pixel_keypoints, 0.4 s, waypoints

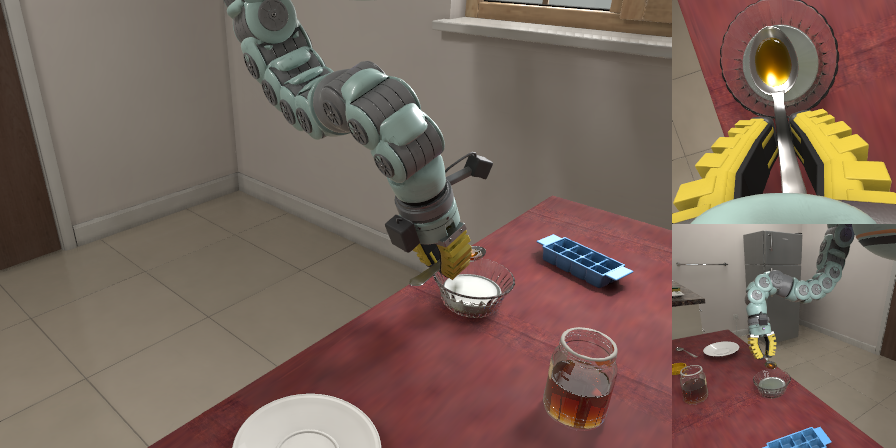R 142 47 766, 33 71 62, 59 35 -72, 10. Camera 482, -1 -89 -45

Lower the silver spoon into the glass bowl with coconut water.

R596446517608540513623552517
